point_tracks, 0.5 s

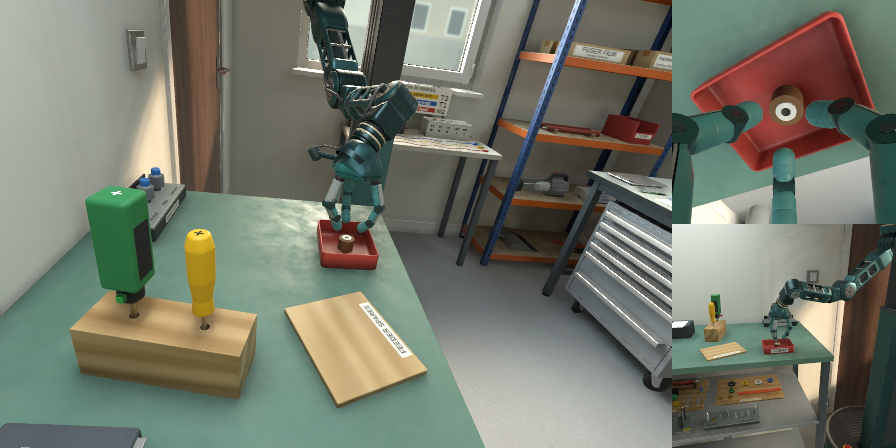R 25 -5 738, -14 91 38, 78 -14 61, 38, tips 0 -27 152, 24 14 152, -24 14 152. Base. Camera 393, 13 -88 -45
0: (357.3, 161.9, 0.693)
1: (336.4, 222.4, 0.721)
2: (358.4, 218.6, 0.756)
3: (0.000, -0.027, 0.152)
4: (0.024, 0.014, 0.152)
5: (-0.024, 0.014, 0.152)
base: (0.000, 0.000, 0.000)

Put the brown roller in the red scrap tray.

0: (363.9, 123.5, 0.663)
1: (341.4, 188.3, 0.691)
2: (364.8, 185.8, 0.727)
3: (0.000, -0.028, 0.152)
4: (0.025, 0.014, 0.152)
5: (-0.025, 0.014, 0.152)
